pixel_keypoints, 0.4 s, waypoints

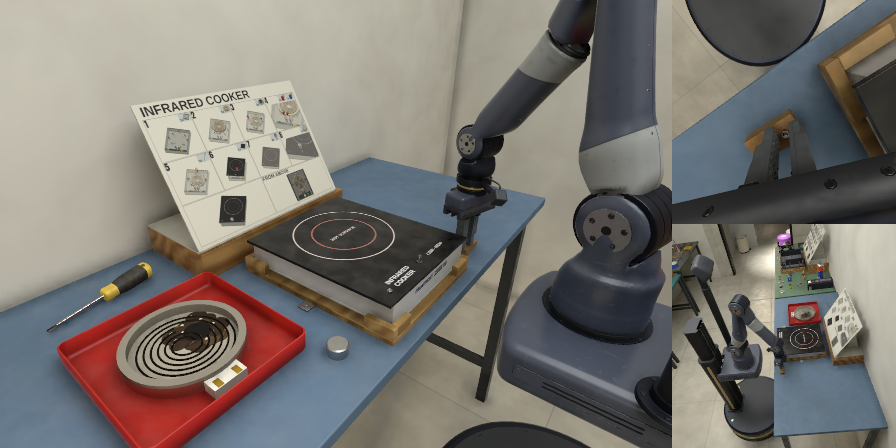R 283 37 918, 1 90 44, -83 25 -49, 14. Base. Camera 466, 0 -89 -45

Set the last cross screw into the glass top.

R634448500630522497624526504 B500500500
